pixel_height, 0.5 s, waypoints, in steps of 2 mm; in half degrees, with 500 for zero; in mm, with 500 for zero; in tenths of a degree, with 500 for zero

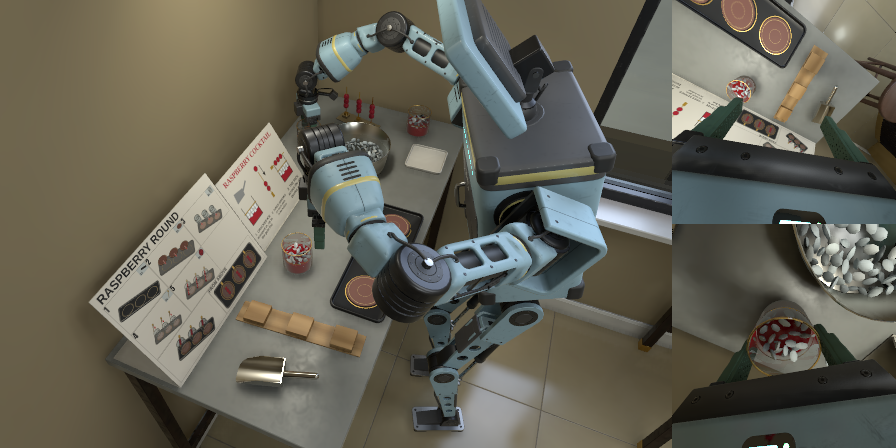R -81 1044 1395, 0 100 -1, 36 -1 -93, 80. L -21 782 725, 0 100 0, -6 0 -100, 110. Base. Camera 1970, 1 74 68, 100 -1 0

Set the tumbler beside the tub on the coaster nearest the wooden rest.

R316105510500500500490 L321221594500500500500
